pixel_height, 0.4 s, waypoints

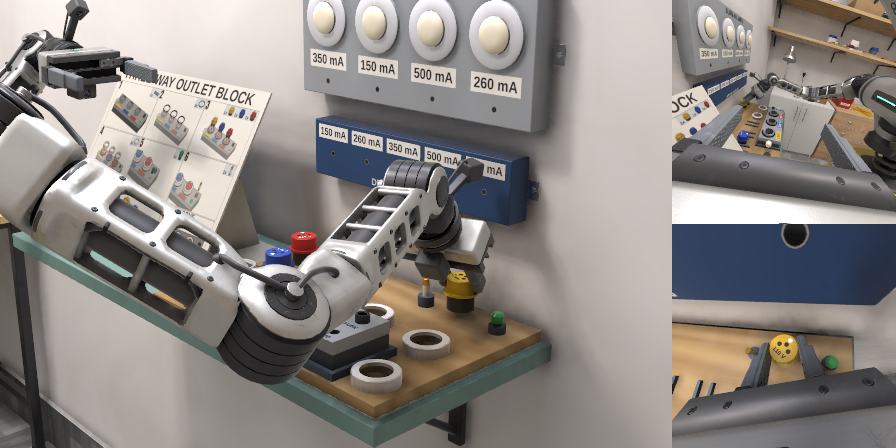R 158 436 1142, 34 73 59, 86 0 -51, 36. L -318 213 1364, 69 7 -72, -73 -1 -69, 110. Camera 506, 0 30 95, 100 0 0

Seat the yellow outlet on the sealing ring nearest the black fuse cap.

R422234126500488500489 L113078293
